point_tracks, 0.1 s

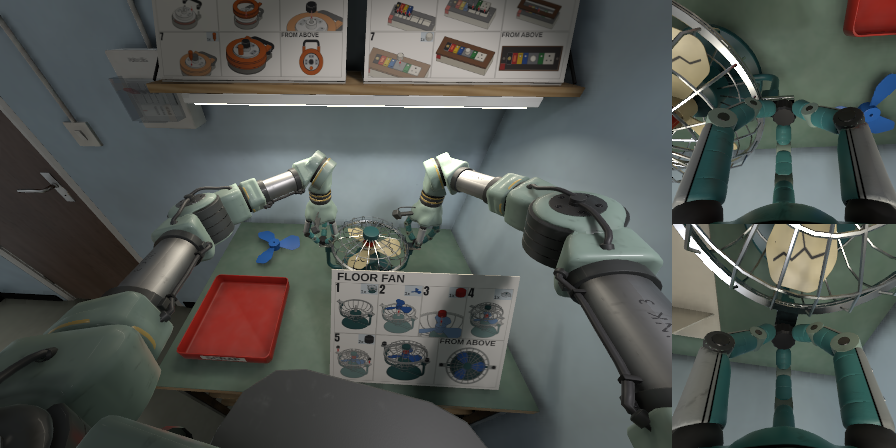R 257 51 706, 0 75 66, 37 -61 70, 21, tips 0 -19 146, 16 10 146, -17 9 146. L -42 44 715, 0 75 66, -92 26 -30, 22, tips 0 19 146, 16 -9 146, -16 -10 146. Base. Head 13 41. Camera 1541, 0 -75 -66
0: (426.7, 209.0, 0.628)
1: (415.9, 243.7, 0.692)
2: (417.3, 235.0, 0.721)
3: (0.000, -0.019, 0.146)
4: (0.016, 0.010, 0.146)
5: (-0.017, 0.009, 0.146)
10: (320.0, 206.6, 0.636)
11: (315.7, 238.6, 0.709)
12: (327.9, 234.9, 0.722)
13: (0.000, 0.019, 0.146)
14: (0.016, -0.009, 0.146)
15: (-0.016, -0.010, 0.146)
base: (0.000, 0.000, 0.000)
head: (0.223, 0.711)

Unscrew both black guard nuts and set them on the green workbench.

0: (426.8, 208.8, 0.627)
1: (415.9, 244.0, 0.690)
2: (417.4, 234.5, 0.721)
3: (0.000, -0.021, 0.145)
4: (0.018, 0.011, 0.145)
5: (-0.019, 0.011, 0.145)
10: (320.0, 206.3, 0.635)
11: (315.0, 238.6, 0.707)
12: (328.4, 234.5, 0.721)
13: (0.000, 0.021, 0.146)
14: (0.019, -0.011, 0.146)
15: (-0.019, -0.011, 0.146)
head: (0.221, 0.710)
